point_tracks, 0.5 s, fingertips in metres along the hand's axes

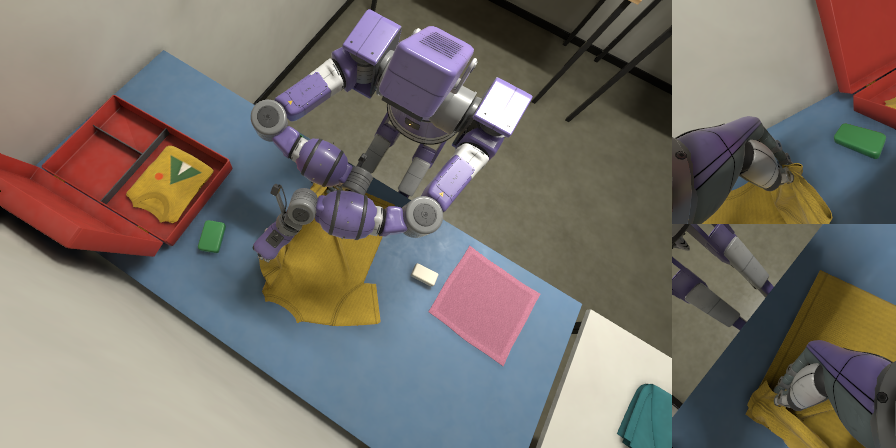R -9 -130 1175, -67 -27 69, 52 48 70, 0, tips 15 41 125, 21 53 126, 4 49 126, -12 47 122. L -206 64 994, -27 21 94, 60 -73 33, 0, tips 15 -40 124, 22 -51 126, 3 -48 126, -13 -47 122. Base. Camera 1899, 8 -32 -94
0: (357.7, 192.0, 1.093)
1: (330.8, 182.8, 1.168)
2: (333.9, 186.1, 1.182)
3 thumb: (0.015, 0.041, 0.125)
4 index: (0.021, 0.053, 0.126)
5 middle: (0.004, 0.049, 0.126)
6 ring: (-0.012, 0.047, 0.122)
10: (266.5, 238.3, 0.881)
11: (265.5, 242.9, 0.997)
12: (260.8, 248.1, 0.991)
13 thumb: (0.015, -0.040, 0.124)
14 index: (0.022, -0.051, 0.126)
15 middle: (0.003, -0.048, 0.126)
16 ring: (-0.013, -0.047, 0.122)
base: (0.000, 0.000, 0.000)

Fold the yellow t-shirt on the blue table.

0: (360.2, 190.2, 1.096)
1: (331.5, 183.0, 1.169)
2: (334.5, 186.5, 1.183)
3 thumb: (0.018, 0.068, 0.114)
4 index: (0.019, 0.037, 0.120)
5 middle: (0.005, 0.041, 0.121)
10: (290.4, 250.5, 0.878)
11: (276.2, 248.5, 0.986)
12: (272.3, 254.5, 0.979)
13 thumb: (0.020, -0.079, 0.102)
14 index: (0.018, -0.026, 0.113)
15 middle: (0.006, -0.036, 0.118)
